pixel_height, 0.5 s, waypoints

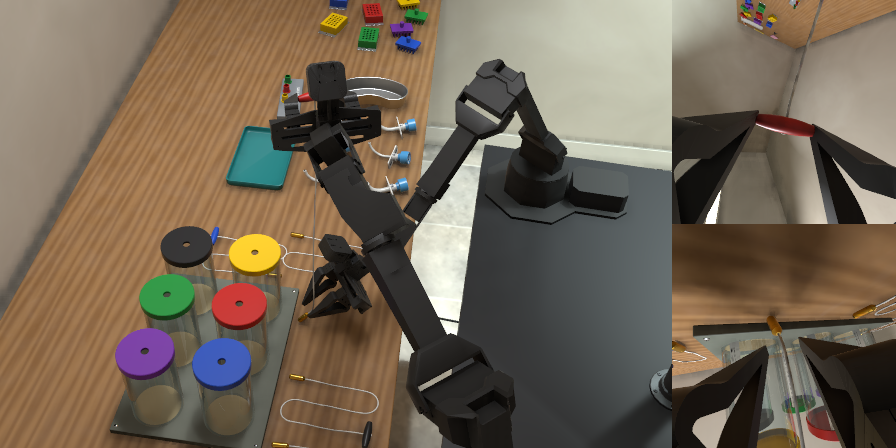R -32 1195 981, -76 57 -30, 37 1 -93, 30. L -20 707 974, -18 12 98, -98 3 -18, 49. Camera 1241, 1 71 71, 100 -1 0

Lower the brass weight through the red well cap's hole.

R308306047500500501470 L314095534500500500490
